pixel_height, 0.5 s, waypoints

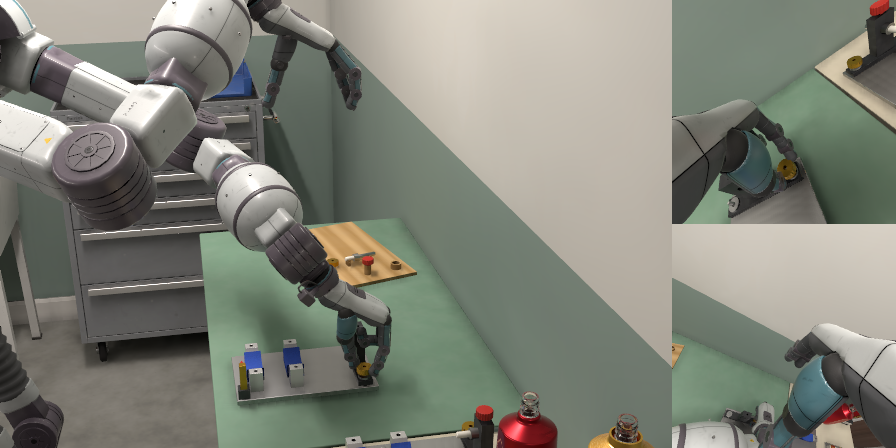R -51 369 1520, 0 100 0, 100 0 3, 119, tips 21 -14 152, 30 130 154, 6 130 155. L 39 841 1419, 0 100 1, -98 0 -18, 1, tips 7 -44 153, 37 -73 156, 9 -56 87. Camera 892, -1 37 93, 100 2 0

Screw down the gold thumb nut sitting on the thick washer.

R309097523 L363362050500500500510t502509500i498492500m500500500
